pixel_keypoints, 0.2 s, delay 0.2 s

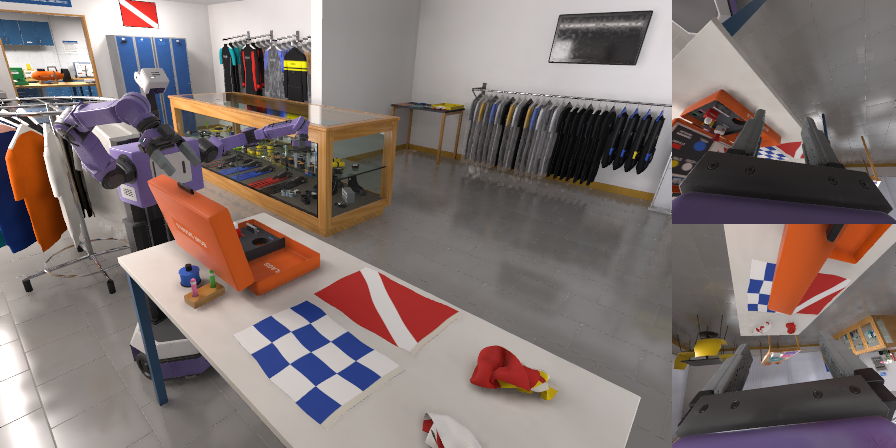R -440 -169 1086, 65 76 7, 36 -38 85, 94. L -171 -297 1912, 3 100 -6, 99 -2 10, 52. Base. Camera 776, 2 -91 -41

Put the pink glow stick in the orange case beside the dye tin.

R295379467311438472339421477 L465377500 B500500500
